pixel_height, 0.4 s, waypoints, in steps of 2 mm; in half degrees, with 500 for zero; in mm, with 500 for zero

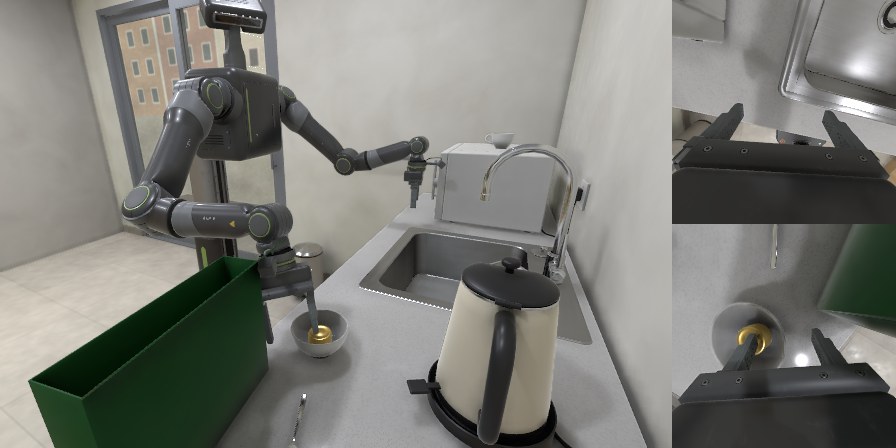R -84 383 505, 18 96 -23, -98 15 -13, 75. L 302 318 1206, 0 100 0, -30 0 -95, 110. Camera 1342, 0 32 95, 100 1 0

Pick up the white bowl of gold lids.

R292332477500501500488 L413200512500500500500
